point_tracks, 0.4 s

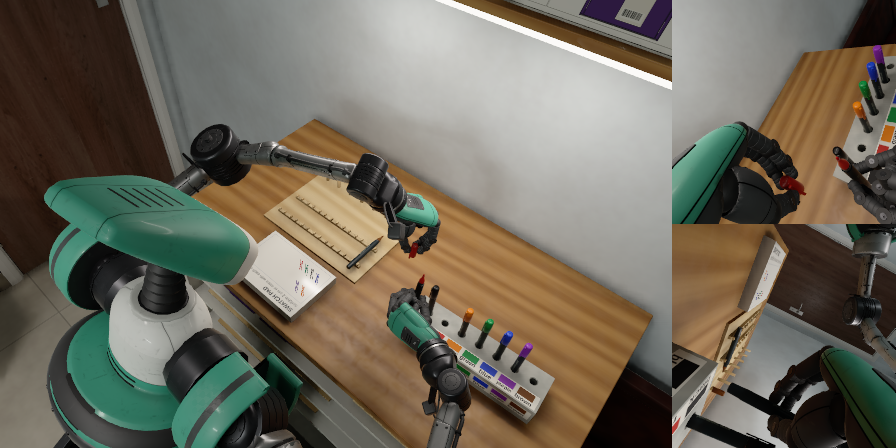R 158 149 984, 33 -53 78, -93 -31 18, 8, tips 15 34 124, 24 57 126, 7 57 126, -10 43 56, -22 42 51. L 152 45 963, -2 65 76, -97 17 -18, 7, tips 15 -35 124, 23 -59 125, 7 -55 125, -10 -42 57, -22 -42 51. Base. Camera 970, 2 -66 -75
0: (400.3, 340.6, 0.890)
1: (420.6, 299.9, 0.981)
2: (407.1, 295.2, 0.987)
3: (0.015, 0.034, 0.124)
4: (0.024, 0.057, 0.126)
5: (0.007, 0.057, 0.126)
6: (-0.010, 0.043, 0.056)
7: (-0.022, 0.042, 0.051)
10: (422.2, 203.9, 0.872)
11: (406.2, 247.0, 0.961)
12: (419.0, 244.5, 0.966)
13: (0.015, -0.035, 0.124)
14: (0.023, -0.059, 0.125)
15: (0.007, -0.055, 0.125)
16: (-0.010, -0.042, 0.057)
17: (-0.022, -0.042, 0.051)
base: (0.000, 0.000, 0.000)

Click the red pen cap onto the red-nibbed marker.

0: (407.7, 354.5, 0.889)
1: (424.7, 308.3, 0.977)
2: (414.8, 305.6, 0.981)
3: (0.015, 0.049, 0.119)
4: (0.022, 0.050, 0.123)
5: (0.006, 0.050, 0.122)
7: (-0.021, 0.042, 0.051)
10: (435.3, 217.8, 0.817)
11: (418.7, 261.6, 0.907)
12: (429.0, 260.0, 0.909)
13: (0.016, -0.042, 0.122)
14: (0.023, -0.053, 0.124)
15: (0.006, -0.054, 0.124)
16: (-0.010, -0.043, 0.056)
17: (-0.021, -0.041, 0.052)
